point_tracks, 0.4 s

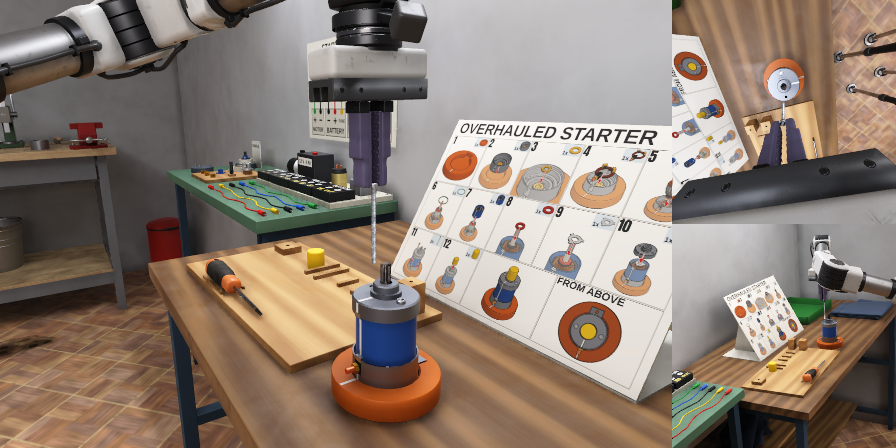R 35 -51 478, 3 97 25, -86 15 -50, 8. Camera 298, -2 -97 -25
0: (367.9, 49.4, 0.448)
1: (380.1, 172.0, 0.485)
2: (357.8, 174.6, 0.471)

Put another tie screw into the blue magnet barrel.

0: (365.2, 61.9, 0.442)
1: (374.1, 185.5, 0.476)
2: (357.9, 187.6, 0.467)
